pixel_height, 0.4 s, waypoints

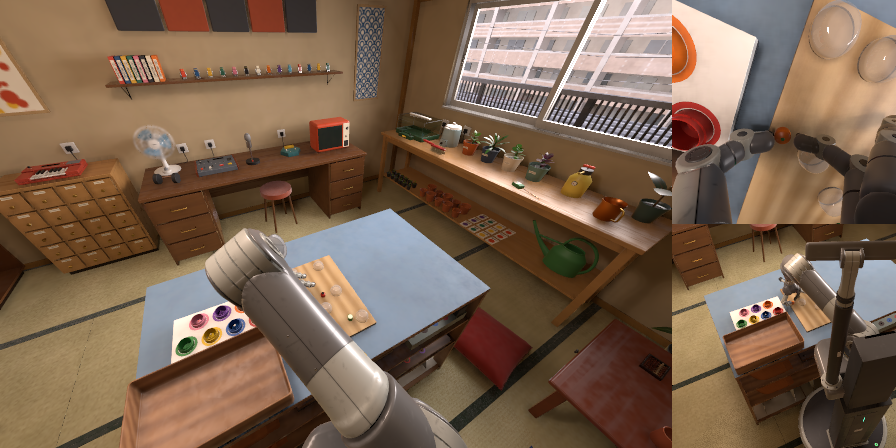R -204 822 575, 3 100 2, 71 -3 70, 23, tips 0 -24 157, 30 124 158, 0 22 160, -30 122 159. Base. Camera 854, 0 61 79, 100 0 0

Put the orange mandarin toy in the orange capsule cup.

R284299030501499500498t500502500i500501499m500498500r500503497
